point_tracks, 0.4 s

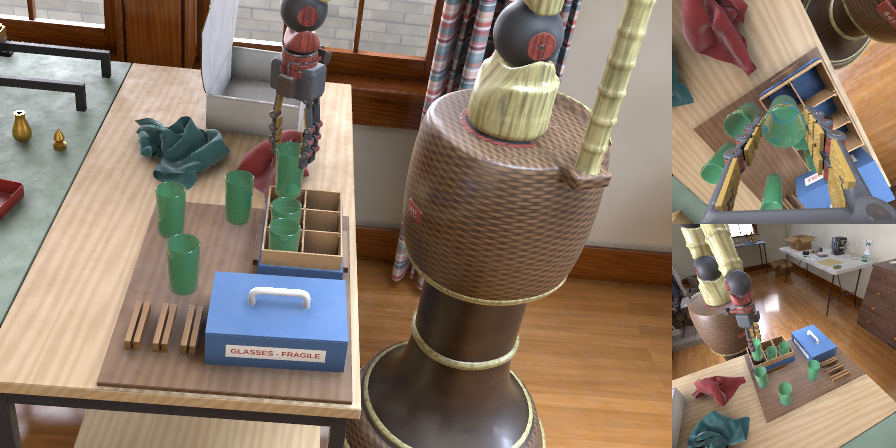R -84 -142 1553, -11 82 57, 86 36 -36, 55. Camera 1729, 11 -82 -57
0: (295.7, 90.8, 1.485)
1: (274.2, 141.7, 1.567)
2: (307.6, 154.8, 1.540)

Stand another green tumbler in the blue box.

0: (293.6, 115.9, 1.514)
1: (273.3, 164.9, 1.596)
2: (304.9, 177.6, 1.570)
